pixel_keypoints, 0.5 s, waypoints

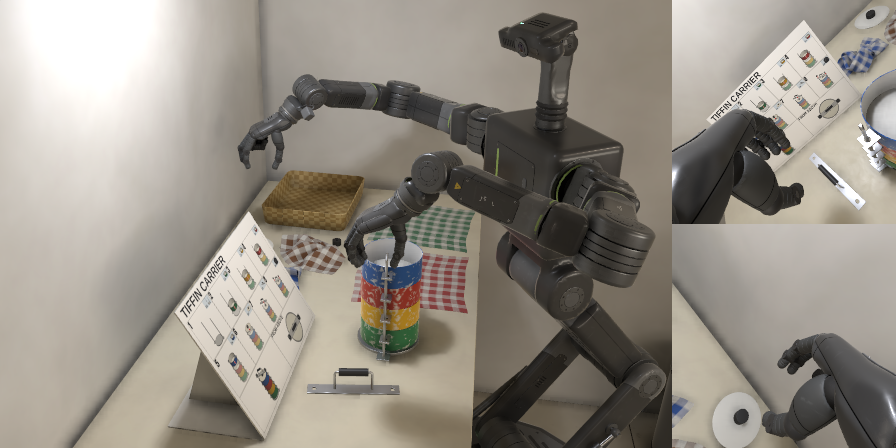R -193 -156 1868, -15 90 41, -97 -4 -25, 56, tips 15 12 124, 24 83 126, 6 83 125, -10 40 66, -21 39 60. L 78 64 1343, 0 89 45, 94 15 -31, 45, tips 15 -17 124, 21 -77 125, 4 -77 125, -13 -77 121, -28 -79 109. Base. Camera 954, 0 -90 -44

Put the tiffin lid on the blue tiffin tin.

R411438559425495561402501558t500500500i500499500m500498500r500499500l500500499 L542463500559555499522545501t500501500i500500500m500500500r500500500l499500500 B500500500
